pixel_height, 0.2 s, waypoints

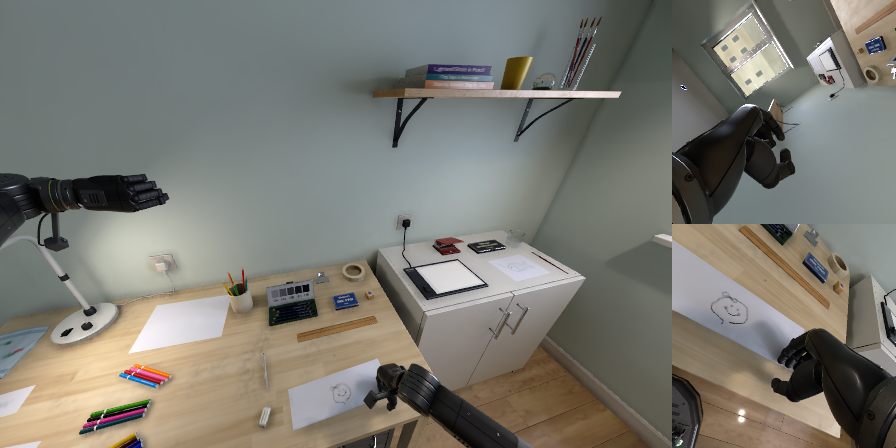R 145 743 321, 3 99 -13, -22 13 97, 25, tips 15 27 125, 21 66 125, 4 67 125, -13 68 121, -28 69 109. L -426 199 518, 35 13 93, -93 -5 35, 6, tips 17 -32 106, 18 -62 108, 7 -43 74, -10 -40 66, -21 -39 60. Camera 760, 0 48 88, 100 0 0

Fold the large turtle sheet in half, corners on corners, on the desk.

R385398016499500500501t500500500i500501500m500500500l500499500 L161192561t500500500i500500500m500499500r500500500l500500500
